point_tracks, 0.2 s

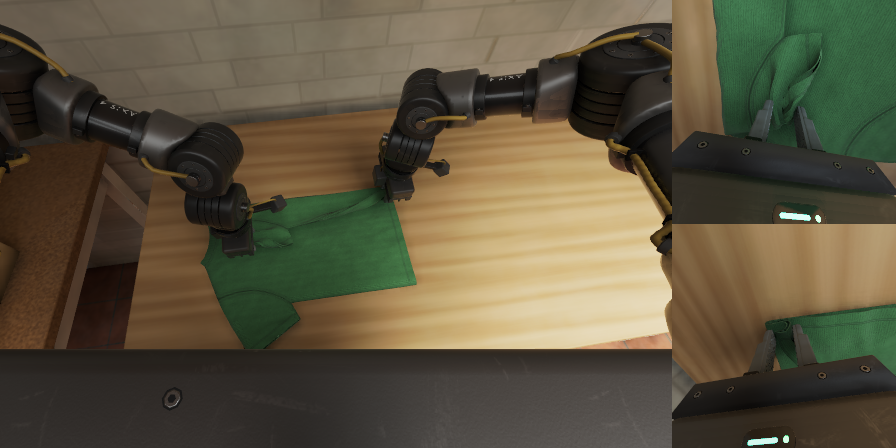R 121 -76 745, -3 31 95, 15 94 -30, 26. L -187 32 681, -3 30 95, 15 94 -29, 31. Base. Head 0 60. Camera 638, 0 -50 -87
0: (397.2, 166.5, 0.631)
1: (384.3, 182.1, 0.752)
2: (388.2, 199.7, 0.739)
10: (232.8, 220.6, 0.567)
11: (249.1, 249.2, 0.674)
12: (247.6, 226.7, 0.689)
base: (0.000, 0.000, 0.000)
head: (0.000, 1.052)

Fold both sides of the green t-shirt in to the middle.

0: (396.4, 163.0, 0.634)
1: (383.6, 180.3, 0.754)
2: (387.8, 198.6, 0.738)
10: (232.3, 216.1, 0.569)
11: (248.9, 248.0, 0.673)
12: (247.5, 224.5, 0.691)
head: (-0.003, 1.051)
